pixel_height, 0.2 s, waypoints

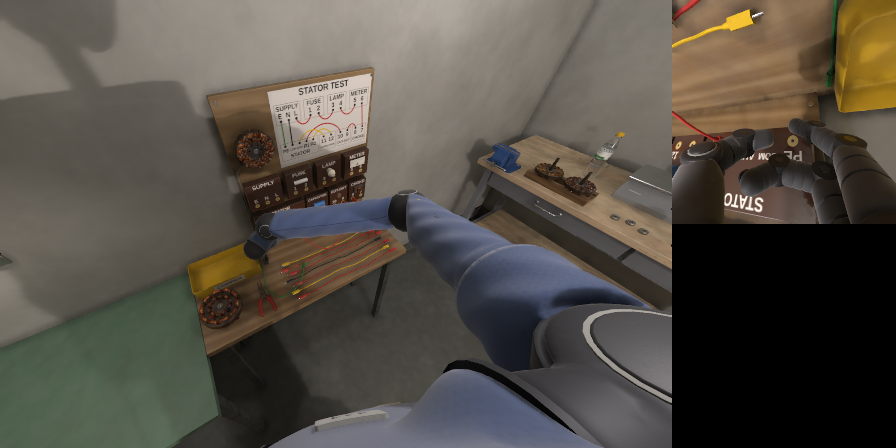R -294 807 707, -11 65 75, -99 -1 -14, 0, tips 0 -24 169, 15 15 178, -15 -25 119. Base. Head -20 45. Camera 930, 0 72 70, 100 0 0

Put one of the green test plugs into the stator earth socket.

R267237130t500500500m500500501 B500500500
